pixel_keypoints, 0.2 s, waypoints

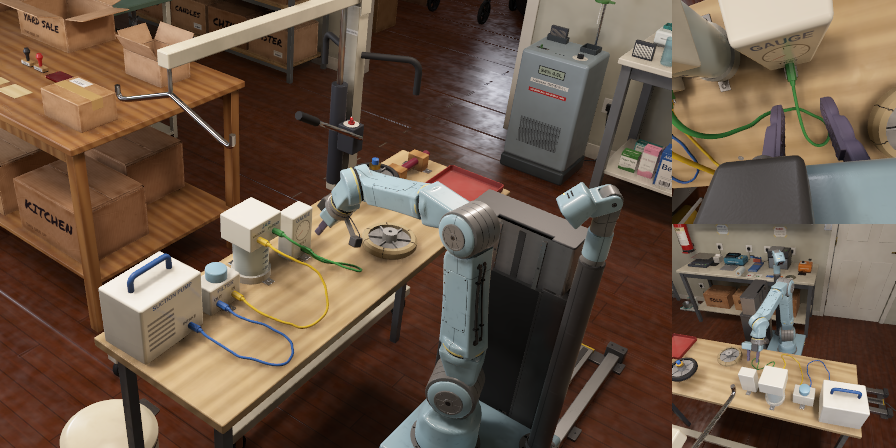R -37 13 1921, -45 54 71, 61 -40 69, 37. Base. Camera 1174, 6 -84 -54

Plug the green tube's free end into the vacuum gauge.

R513450485479503479502482492 B500500500
